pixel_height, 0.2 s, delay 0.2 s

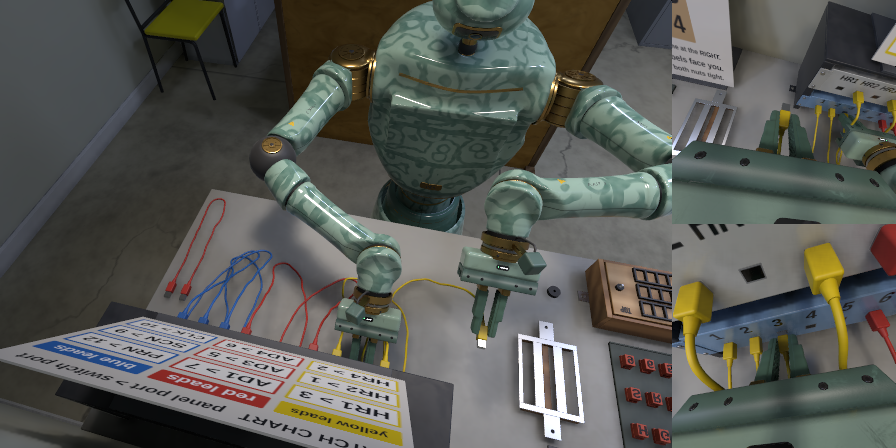R 30 743 189, -17 66 -73, -97 1 24, 14. L 228 618 223, -17 70 -70, -97 0 23, 14. Base. Camera 805, -1 82 57, 100 2 0

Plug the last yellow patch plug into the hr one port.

R357373062498500500486 L483328185500500500486
